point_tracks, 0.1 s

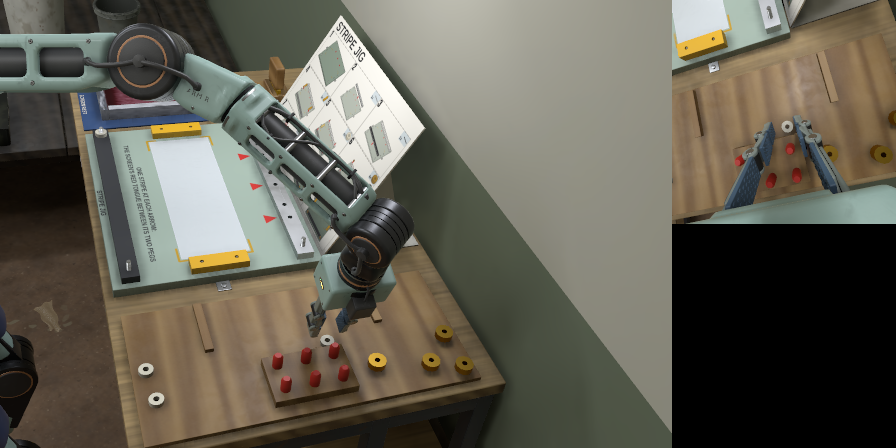R -10 152 1214, -23 50 83, 94 -11 33, 35. Base. Camera 943, 12 -77 -63
0: (347.6, 287.7, 1.114)
1: (311.7, 324.3, 1.205)
2: (345.1, 318.8, 1.223)
base: (0.000, 0.000, 0.000)

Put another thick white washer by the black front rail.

0: (346.9, 292.5, 1.120)
1: (311.9, 328.8, 1.211)
2: (345.3, 323.2, 1.229)
